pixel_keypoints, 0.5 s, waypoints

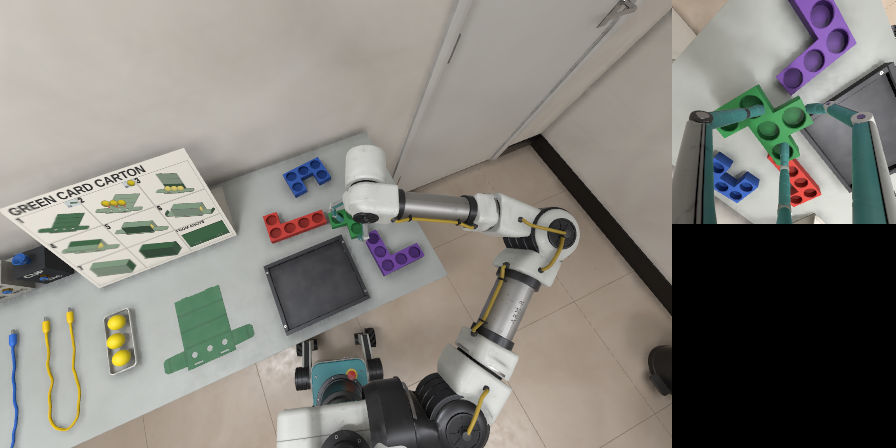R 58 -3 794, 0 35 94, -69 68 -25, 68, tips 0 -38 198, 36 22 199, -35 21 199. Base. Camera 1640, 0 -36 -93

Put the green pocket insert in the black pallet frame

R505521454517538448491541472t500541487i446467476m553468477 B500500500
